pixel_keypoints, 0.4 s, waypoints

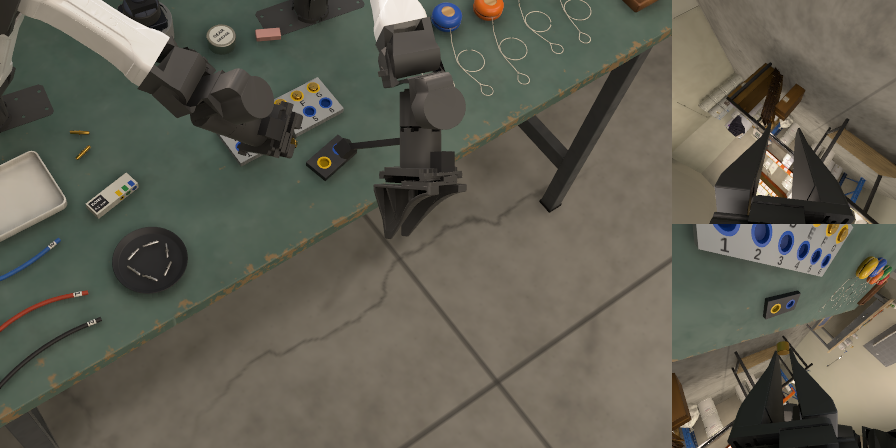R -76 -129 1401, 71 21 67, 27 -96 2, 15. L 87 8 1281, 1 99 12, 72 -9 69, 32. Camera 1281, 7 -48 -88

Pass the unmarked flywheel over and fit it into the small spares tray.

R343376491415405481421378473 L505387515502514497483505490
